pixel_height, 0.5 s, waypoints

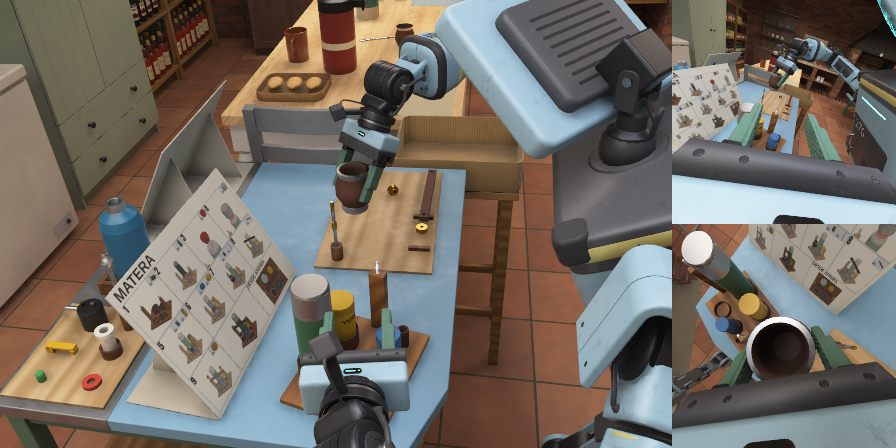R -18 635 1036, -38 87 -30, -62 0 79, 71. L -14 526 553, 5 7 100, 100 -5 -5, 57. Base. Camera 909, -4 57 82, 100 8 0

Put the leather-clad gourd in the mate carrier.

R361246259500504500489 L357321384
